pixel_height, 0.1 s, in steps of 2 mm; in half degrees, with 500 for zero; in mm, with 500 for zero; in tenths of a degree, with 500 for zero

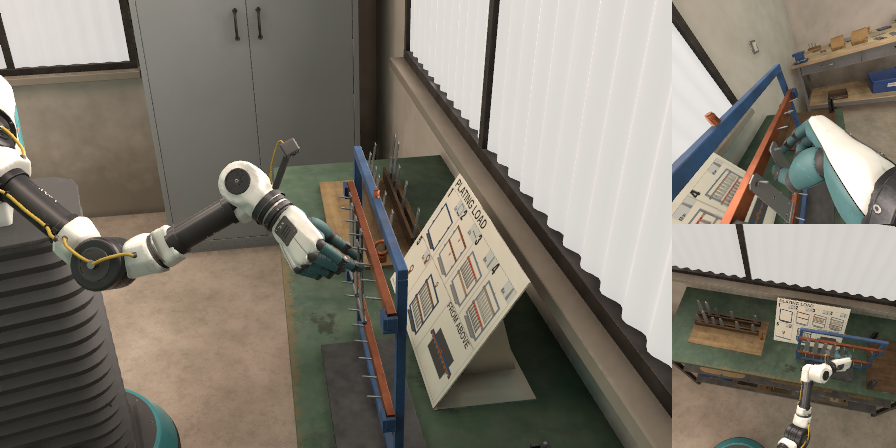R 14 585 915, 83 56 7, 9 -1 -100, 8, tips 15 30 124, 16 63 125, 7 43 67, -10 41 60, -21 41 54. Base. Camera 1681, -2 49 87, 100 3 0

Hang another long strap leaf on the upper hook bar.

R360261546500500500492t500504499i501496499m500500500r500500500l500500500
